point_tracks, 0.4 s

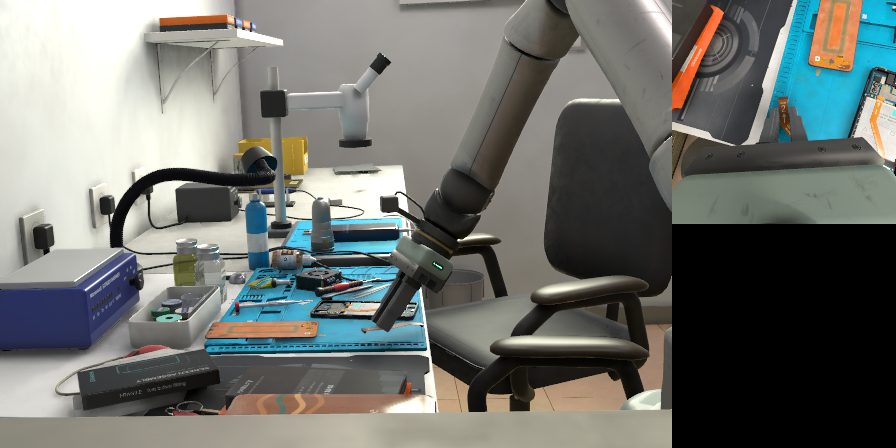R 69 137 1169, -54 84 2, -24 -17 95, 14. Camera 1195, -4 -98 -19
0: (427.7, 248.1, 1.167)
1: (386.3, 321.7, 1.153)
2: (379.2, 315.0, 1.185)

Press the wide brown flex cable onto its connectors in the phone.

0: (420.0, 226.2, 1.197)
1: (375.7, 294.9, 1.200)
2: (374.3, 289.7, 1.228)
